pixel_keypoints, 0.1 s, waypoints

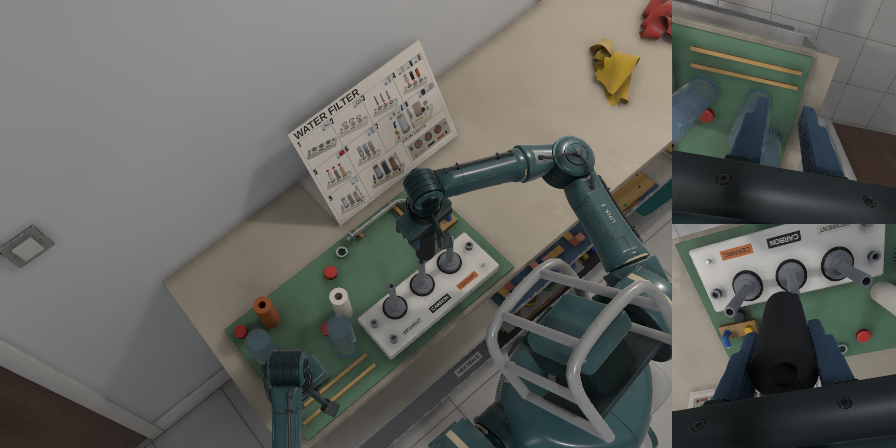R 188 29 1433, 13 45 88, -78 60 -20, 42. L -58 345 1344, 13 46 88, -78 60 -20, 28. Base. Camera 2393, -13 -46 -88

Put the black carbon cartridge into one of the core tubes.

R581492505592520504574542505 L460732500461768500480745500 B500500500
